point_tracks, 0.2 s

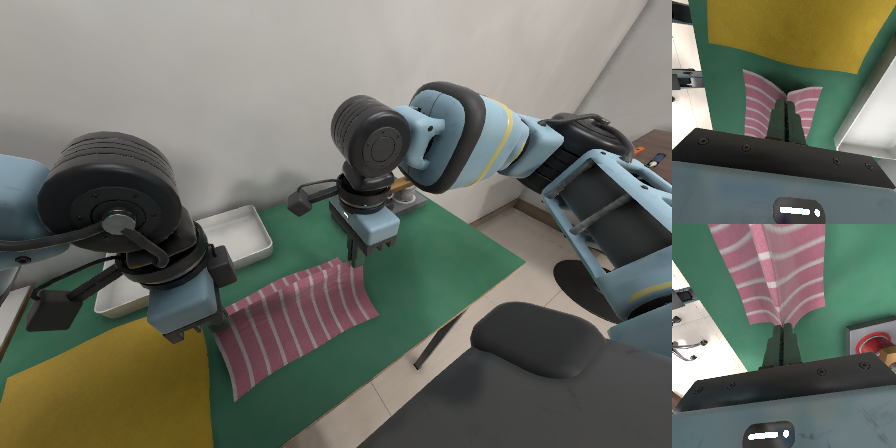R 34 58 386, -1 74 67, -46 -59 66, 2. L -161 130 307, 0 74 67, -47 -59 65, 2. Base. Camera 1148, 0 -74 -67
0: (360.5, 200.2, 0.305)
1: (358.3, 261.4, 0.378)
2: (351.6, 252.4, 0.393)
10: (176.3, 263.1, 0.227)
11: (216.4, 311.0, 0.314)
12: (218.5, 325.0, 0.300)
base: (0.000, 0.000, 0.000)

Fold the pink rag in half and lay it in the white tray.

0: (352.8, 164.5, 0.274)
1: (351.6, 237.7, 0.349)
2: (345.2, 229.8, 0.362)
10: (138.2, 222.2, 0.196)
11: (193.5, 288.2, 0.283)
12: (194.6, 301.8, 0.270)
